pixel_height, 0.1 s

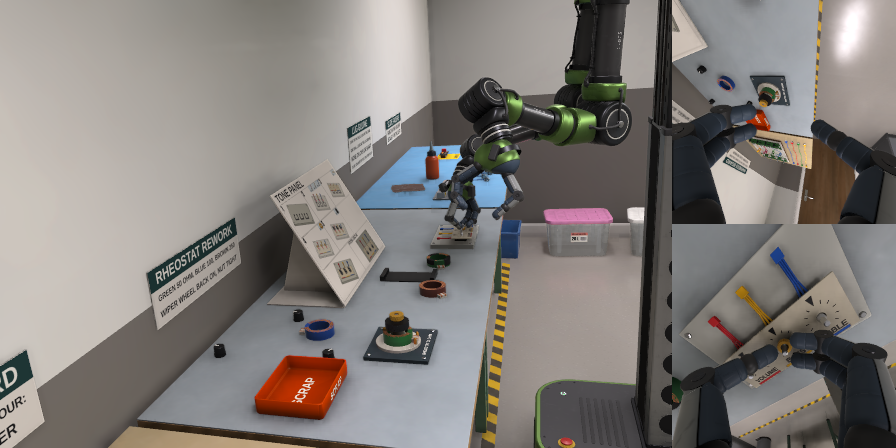R 324 539 1725, 1 100 1, 76 -1 65, 12, tips 0 -15 129, 12 14 130, -12 14 130. L 258 343 1197, -41 87 -28, 83 23 -52, 56, tips 0 37 134, 12 -36 136, -12 -36 136. Base. Camera 572, -2 28 96, 100 9 0

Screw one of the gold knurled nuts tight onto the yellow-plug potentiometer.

R461227035499436499501t500500500i500500500m500500500 L477211229500500500499t500499500i500500500m500500500 B500500500
